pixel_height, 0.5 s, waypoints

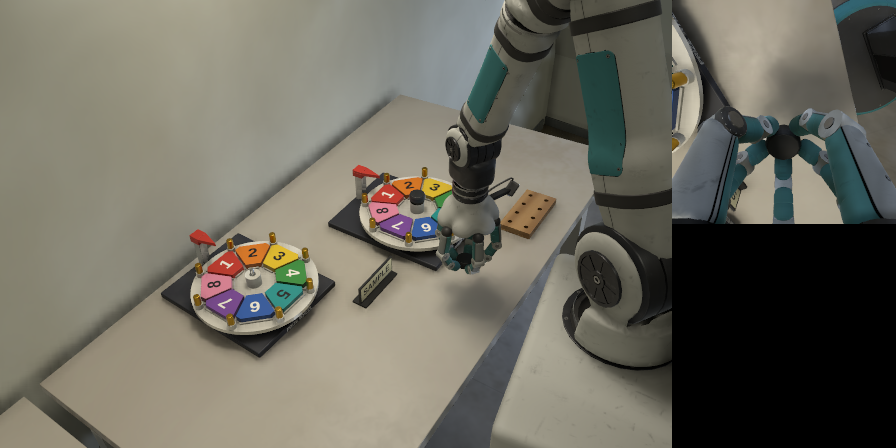R 175 821 880, 0 100 1, -39 1 -92, 27, tips 0 -22 146, 21 -6 147, 12 17 146, -13 17 146, -21 -6 147. Base. Camera 912, -5 63 77, 100 7 0

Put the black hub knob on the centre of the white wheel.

R384247122500449500485t500510495i484503491m491488493r510489492l516505492 B500500500
